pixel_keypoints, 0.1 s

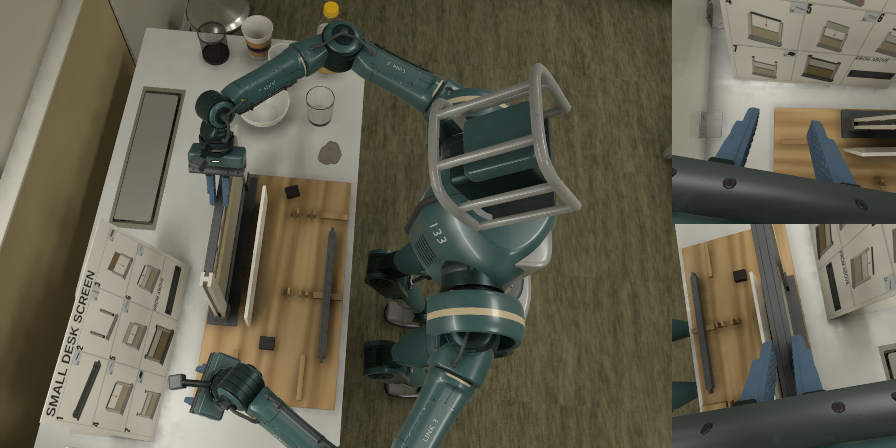R -250 -54 1278, -7 81 58, -100 -8 -1, 17. L -269 312 1152, -54 21 81, 27 -88 40, 50. Base. Camera 1443, 4 -41 -91

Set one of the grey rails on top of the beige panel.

R383398520390469519381468519
